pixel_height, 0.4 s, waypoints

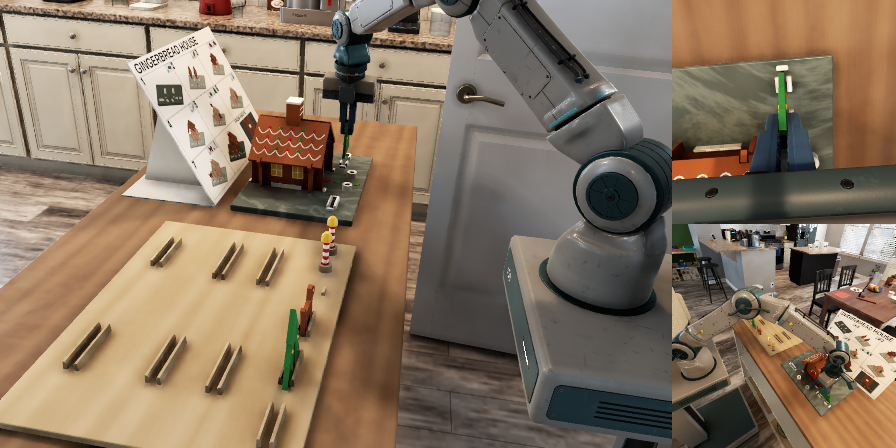R 51 417 1245, 2 100 9, 99 0 -17, 6. Base. Camera 513, 3 47 88, 100 -6 0

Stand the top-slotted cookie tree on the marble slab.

R346134080500500500495 B500500500
